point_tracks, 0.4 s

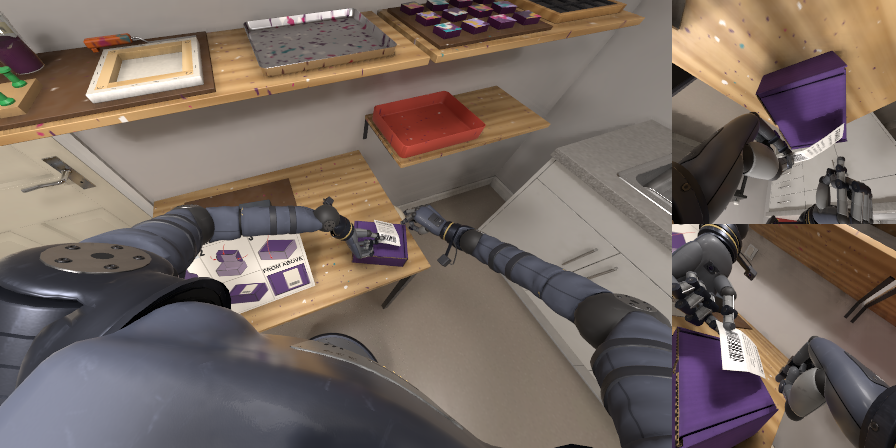R 236 -5 785, -41 9 91, -58 -80 -18, 0, tips 21 44 80, 18 48 125, 6 43 74, -10 40 66, -22 39 60. L 142 53 735, 97 0 25, 17 -75 -64, 0, tips 16 -39 124, 17 -50 125, 7 -44 67, -10 -42 59, -22 -40 54. Base. Head 22 58. Camera 796, 0 -53 -85
0: (430.7, 217.8, 0.676)
1: (404.8, 223.8, 0.787)
2: (401.7, 219.2, 0.784)
3: (0.021, 0.044, 0.080)
4: (0.018, 0.048, 0.125)
5: (0.006, 0.043, 0.074)
6: (-0.010, 0.040, 0.066)
7: (-0.022, 0.039, 0.060)
10: (343.2, 240.1, 0.705)
11: (379.7, 237.1, 0.729)
12: (377.9, 241.5, 0.741)
13: (0.016, -0.039, 0.124)
14: (0.017, -0.050, 0.125)
15: (0.007, -0.044, 0.067)
16: (-0.010, -0.042, 0.059)
17: (-0.022, -0.040, 0.054)
base: (0.000, 0.000, 0.000)
head: (0.383, 1.014)

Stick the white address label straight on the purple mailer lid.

0: (425.8, 218.2, 0.682)
1: (400.8, 224.1, 0.793)
2: (397.7, 219.6, 0.789)
3: (0.022, 0.045, 0.081)
4: (0.017, 0.049, 0.124)
5: (0.006, 0.043, 0.075)
10: (343.1, 240.8, 0.723)
11: (379.0, 238.9, 0.744)
12: (377.2, 243.1, 0.757)
13: (0.016, -0.043, 0.123)
14: (0.018, -0.045, 0.123)
16: (-0.010, -0.041, 0.060)
17: (-0.021, -0.040, 0.054)
